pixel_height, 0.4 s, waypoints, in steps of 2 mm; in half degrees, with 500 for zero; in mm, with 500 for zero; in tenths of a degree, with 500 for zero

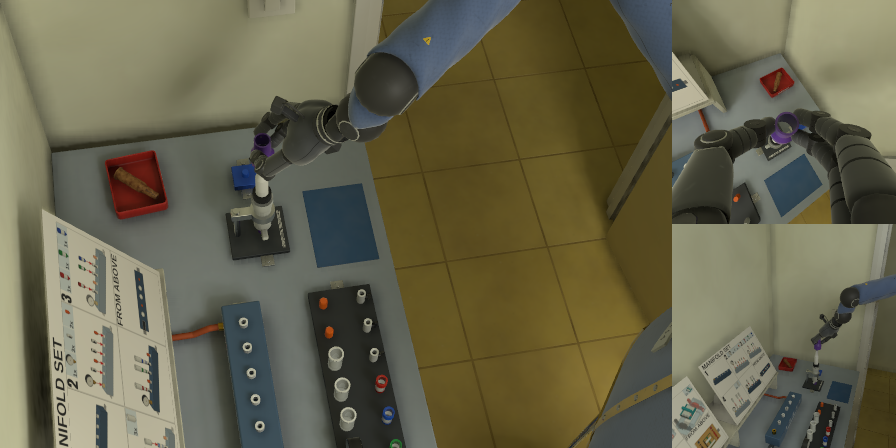R -43 1454 953, -56 78 29, 38 -8 92, 19, tips 0 -21 176, 15 20 178, -15 21 178. Base. Camera 2558, 5 87 49, 100 -5 0

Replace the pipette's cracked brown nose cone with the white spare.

R261168520500500500486t500528486i500476490m500477491 B500500500
